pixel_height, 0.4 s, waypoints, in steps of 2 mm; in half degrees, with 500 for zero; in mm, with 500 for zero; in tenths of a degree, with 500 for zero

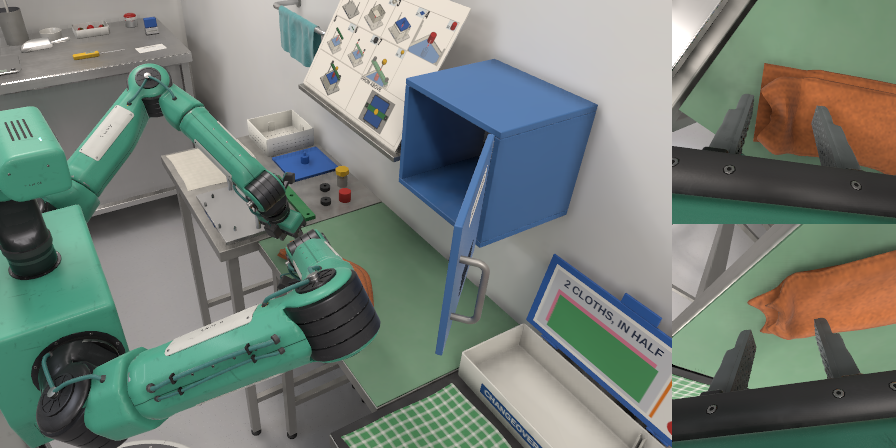R 30 869 846, 40 92 -1, 2 0 100, 54. L -113 868 1138, 23 91 34, 83 0 -55, 54. Base. Camera 1760, 0 58 81, 100 0 0

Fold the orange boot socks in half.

R351321447500500501500 L290236449499500500500 B500500500
